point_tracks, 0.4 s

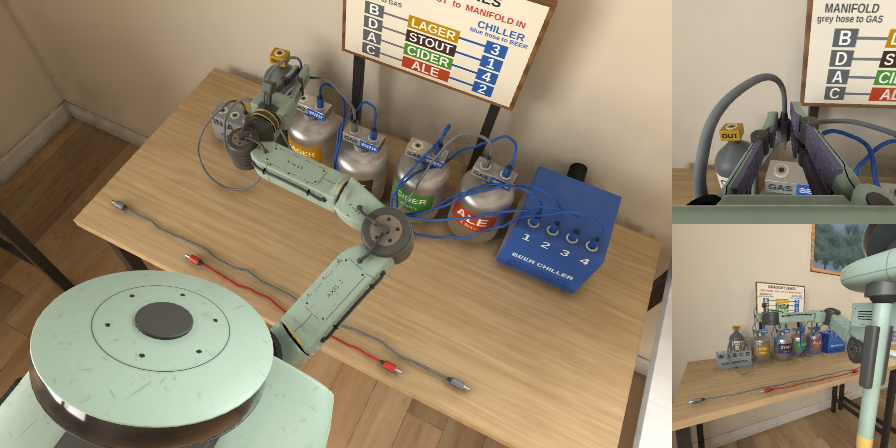R -86 -348 1210, 43 -77 47, 90 36 -23, 15. Base. Camera 1950, 1 -52 -85
0: (273.2, 108.2, 1.154)
1: (291.4, 71.4, 1.214)
2: (304.8, 75.9, 1.206)
base: (0.000, 0.000, 0.000)

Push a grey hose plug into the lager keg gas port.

0: (275.2, 112.2, 1.177)
1: (295.8, 76.8, 1.235)
2: (303.2, 79.4, 1.231)
